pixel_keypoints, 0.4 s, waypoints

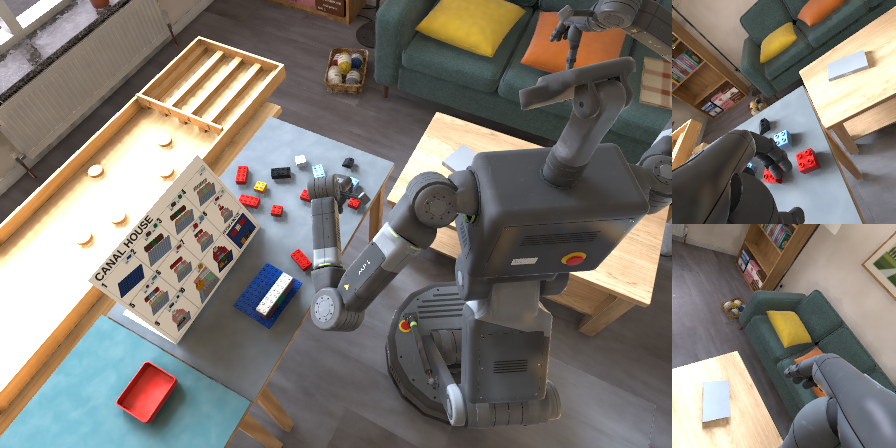R 578 -439 1171, 4 53 85, -5 -85 53, 96, tips 15 -12 123, 21 106 124, 4 106 125, -13 107 122, -28 104 102. L 21 -63 1363, 4 53 85, -29 81 -50, 40, tips 15 -20 124, 24 -75 125, 6 -75 125, -10 -40 66, -21 -39 60. Base. Camera 1207, -4 -53 -85

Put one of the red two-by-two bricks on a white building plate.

R743177501731265501717221501 L517420539511468536522444536t500502500i500499500m500499500r501500500l501500500 B500500500
